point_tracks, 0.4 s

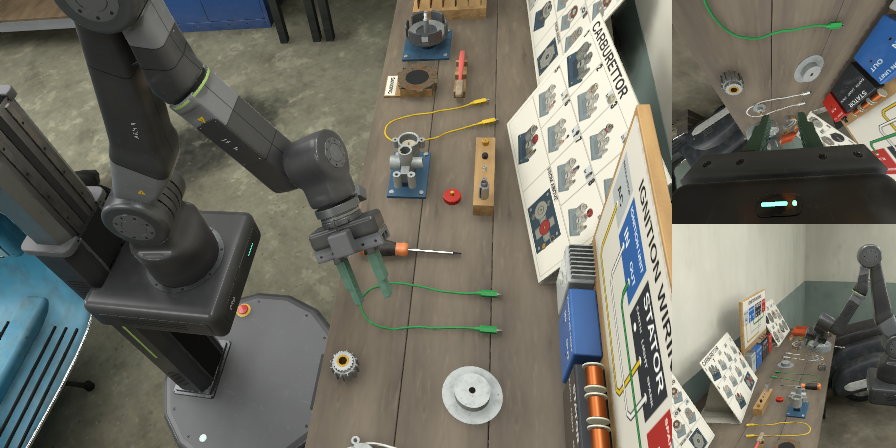R 56 107 853, 37 92 15, 88 -29 -39, 38. Base. Camera 1732, -18 -60 -78
0: (342.2, 221.1, 0.835)
1: (353.9, 296.0, 0.864)
2: (387.6, 287.0, 0.842)
base: (0.000, 0.000, 0.000)

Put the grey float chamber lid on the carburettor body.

0: (335.1, 286.5, 0.802)
1: (342.0, 366.6, 0.819)
2: (379.0, 357.4, 0.806)
